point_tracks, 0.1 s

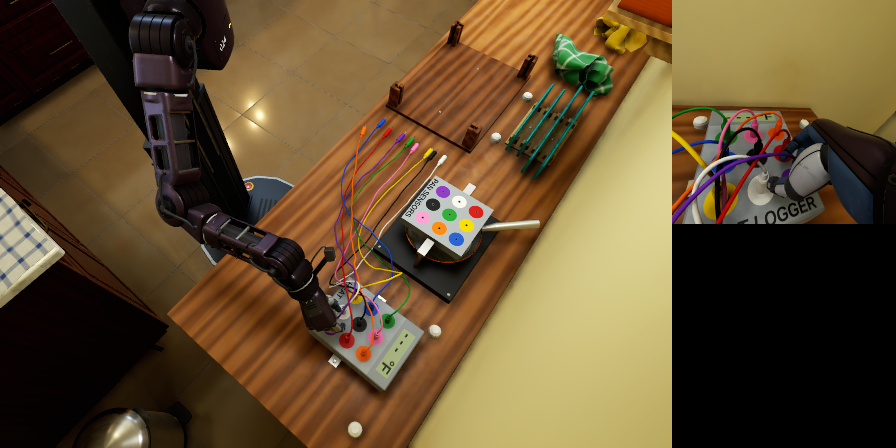R 9 202 850, 43 33 84, 23 86 -45, 13, tips 12 21 105, 13 57 105, 5 37 62, -8 33 55, -18 33 50. Base. Camera 942, -2 -46 -89
0: (312.8, 308.3, 0.749)
1: (337.3, 308.9, 0.857)
2: (340.9, 323.8, 0.842)
3: (0.012, 0.021, 0.105)
4: (0.013, 0.057, 0.105)
5: (0.005, 0.037, 0.062)
6: (-0.008, 0.033, 0.055)
7: (-0.018, 0.033, 0.050)
base: (0.000, 0.000, 0.000)

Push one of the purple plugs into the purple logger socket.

0: (312.2, 310.6, 0.759)
1: (336.5, 310.8, 0.867)
2: (339.9, 325.0, 0.853)
3: (0.013, 0.022, 0.105)
5: (0.004, 0.036, 0.063)
6: (-0.009, 0.033, 0.055)
7: (-0.017, 0.033, 0.050)
base: (0.000, 0.000, 0.001)
